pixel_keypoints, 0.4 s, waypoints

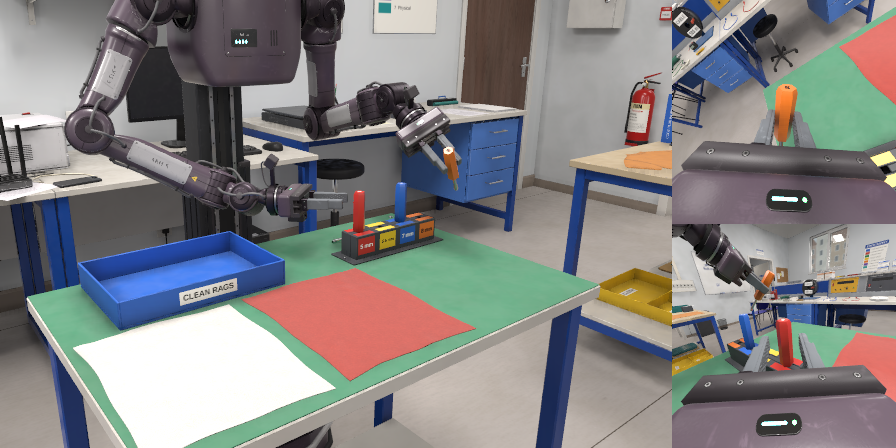R 8 -49 1279, 98 3 -22, -22 29 -93, 42. L 238 -128 1263, 51 74 -43, -84 54 -7, 25. Base. Camera 1264, 1 -95 -31

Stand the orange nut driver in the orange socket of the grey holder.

R449463500 L562378578590417560596413563 B500500500
